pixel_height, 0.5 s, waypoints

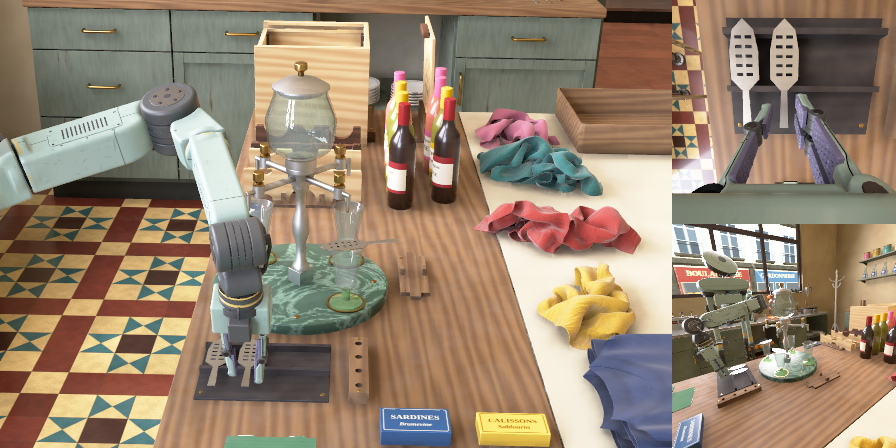R -125 816 1263, 0 96 28, 100 0 -1, 28. Base. Camera 858, 1 42 91, 100 -2 0

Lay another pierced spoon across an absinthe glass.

R245372027500501500500
